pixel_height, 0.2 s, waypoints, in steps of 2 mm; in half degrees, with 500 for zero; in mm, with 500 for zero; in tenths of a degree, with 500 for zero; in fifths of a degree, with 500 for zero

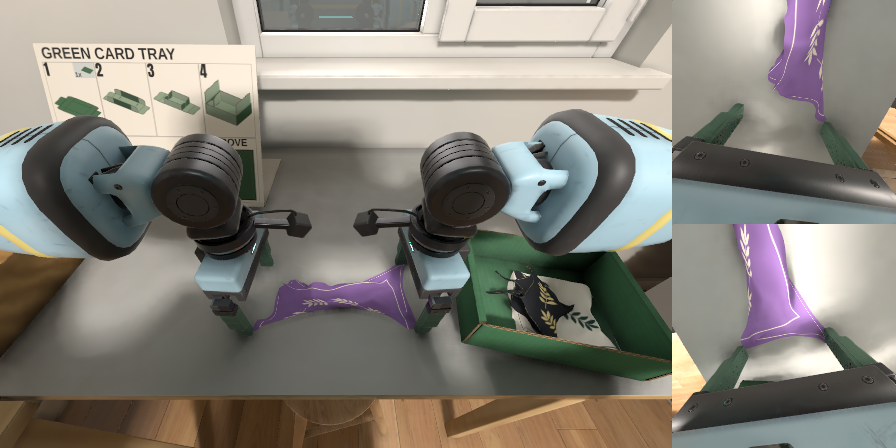R 118 356 206, -1 100 0, -7 0 100, 107. L -125 356 203, 3 100 0, -7 0 -100, 107. Base. Head 0 46. Camera 1148, 0 71 70, 100 0 0

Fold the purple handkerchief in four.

R411292389499500498501 L253293388499499504501 B500500500
